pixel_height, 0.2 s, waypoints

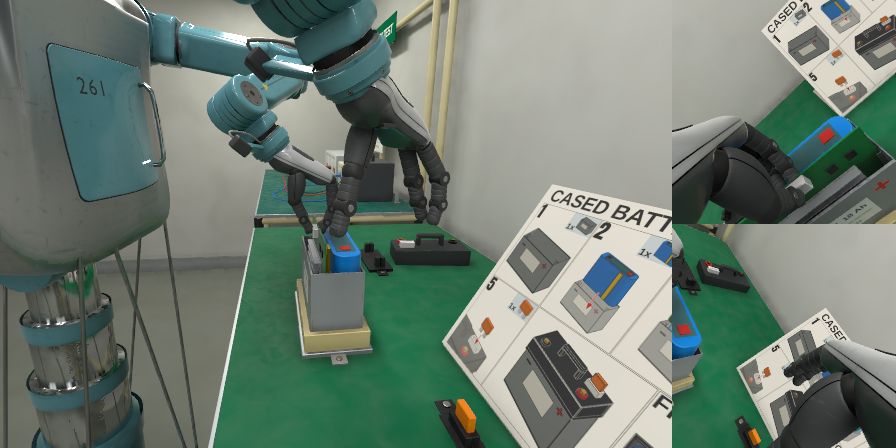R 54 92 357, 0 100 0, 83 0 55, 96, tips 15 -12 123, 21 106 124, 4 106 125. L -32 165 577, 6 100 4, -97 7 -23, 6, tips 16 -37 124, 23 -57 125, 5 -59 124. Base. Camera 345, 1 27 96, 100 -2 0

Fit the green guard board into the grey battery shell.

R385216254500501500500 L314231169500501500494t502474489i497517493m500508496 B500499500
